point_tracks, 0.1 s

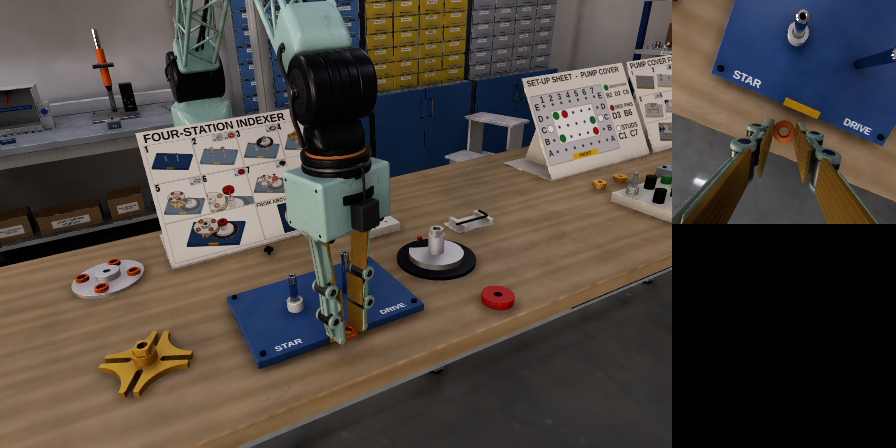R 16 143 701, 6 90 42, 76 -32 57, 31. Camera 494, -6 -90 -43
0: (340.9, 247.7, 0.650)
1: (332.7, 325.9, 0.687)
2: (357.9, 311.1, 0.716)

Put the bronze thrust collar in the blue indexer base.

0: (340.1, 216.4, 0.665)
1: (334.5, 292.8, 0.705)
2: (353.9, 282.4, 0.728)
